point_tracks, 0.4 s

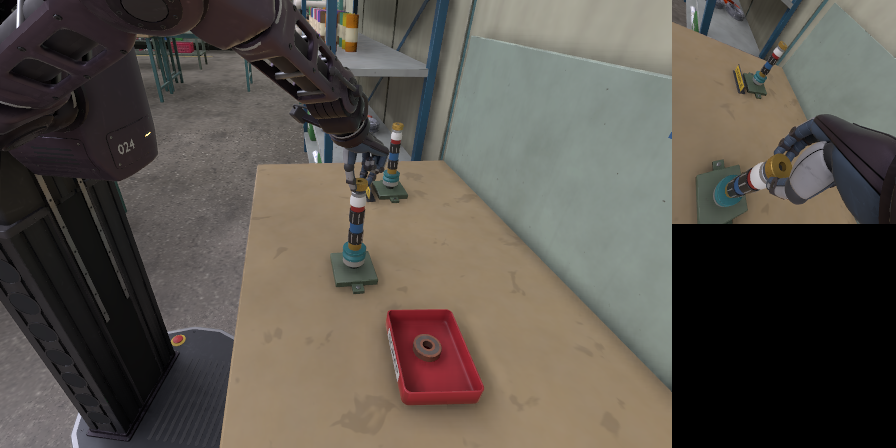R 44 -79 647, -3 83 55, 66 -40 63, 22, tips 11 21 104, 20 55 105, 5 57 105, -9 36 47, -18 35 43. Camera 506, 3 -84 -55
0: (363.0, 117.0, 0.581)
1: (351.3, 184.8, 0.634)
2: (365.2, 177.6, 0.661)
3: (0.011, 0.021, 0.104)
4: (0.020, 0.055, 0.105)
5: (0.005, 0.057, 0.105)
6: (-0.009, 0.036, 0.047)
7: (-0.018, 0.035, 0.043)

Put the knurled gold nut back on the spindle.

0: (363.3, 117.9, 0.583)
1: (351.7, 183.0, 0.644)
2: (364.7, 180.9, 0.653)
3: (0.014, 0.036, 0.100)
4: (0.019, 0.049, 0.103)
5: (0.005, 0.049, 0.102)
6: (-0.009, 0.036, 0.046)
